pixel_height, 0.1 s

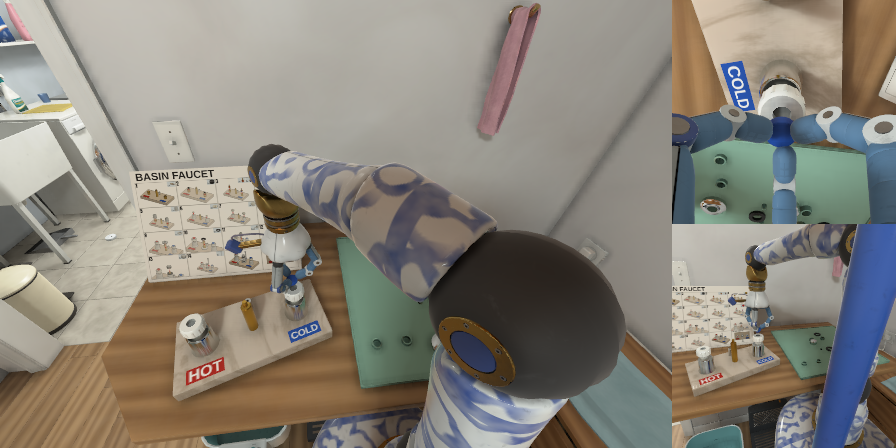R -94 425 348, -1 100 0, 26 0 97, 16, tips 0 -18 133, 12 7 134, -14 9 134. Base. Camera 571, 0 62 78, 100 0 0

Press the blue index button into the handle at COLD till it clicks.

R291279139500500500485t500505497i495498496m507495494 B500500500
